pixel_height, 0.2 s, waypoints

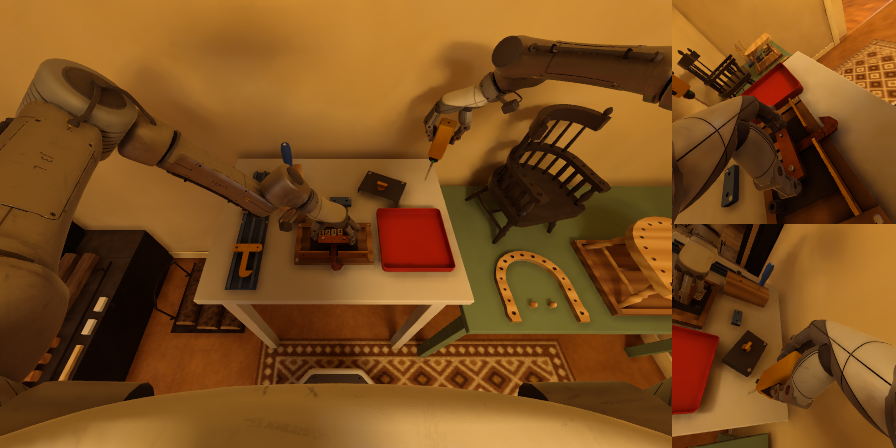R 290 460 608, 2 100 4, -90 0 43, 36, tips 14 23 134, 24 75 135, 7 75 135, -11 75 131. L -6 643 397, 2 100 0, -100 2 1, 85, tips 10 1 133, 26 -100 135, 7 -100 135, -11 -44 71. Base. Head 0 55. Camera 683, 0 82 57, 100 0 0

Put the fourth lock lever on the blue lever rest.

R441136224500500500486t504540485i498477493m500487496r500494498 L333237038500500500484t501486501i499502501m500502500r500500497 B500499500
